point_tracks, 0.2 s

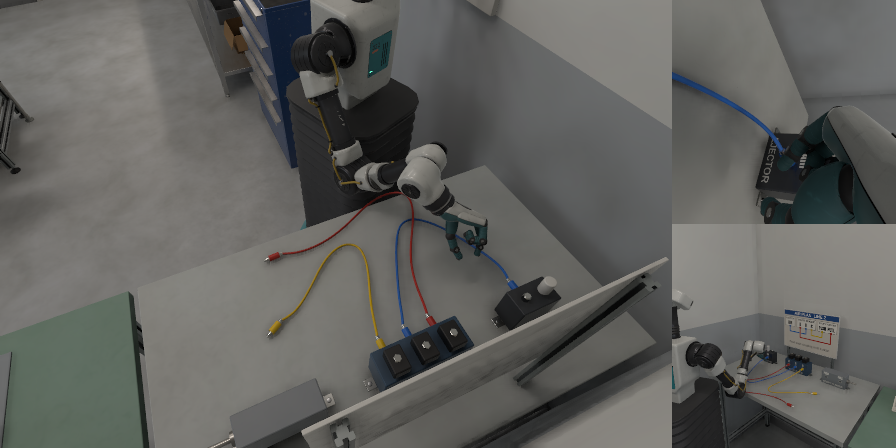R 309 67 877, 17 95 27, 98 -19 7, 16, tips 15 25 124, 15 68 125, 7 44 72, -10 40 64, -21 39 57. Base. Camera 1700, -3 -60 -80
0: (463.3, 202.0, 0.845)
1: (459.8, 253.0, 0.876)
2: (474.6, 250.0, 0.878)
3: (0.015, 0.025, 0.124)
4: (0.015, 0.068, 0.125)
5: (0.007, 0.044, 0.072)
6: (-0.010, 0.040, 0.064)
7: (-0.021, 0.039, 0.057)
base: (0.000, 0.000, 0.000)

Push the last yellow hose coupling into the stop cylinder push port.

0: (440.0, 202.7, 0.866)
1: (434.0, 252.4, 0.897)
2: (449.3, 251.0, 0.895)
4: (0.015, 0.069, 0.125)
5: (0.007, 0.044, 0.074)
6: (-0.010, 0.040, 0.066)
7: (-0.021, 0.039, 0.059)
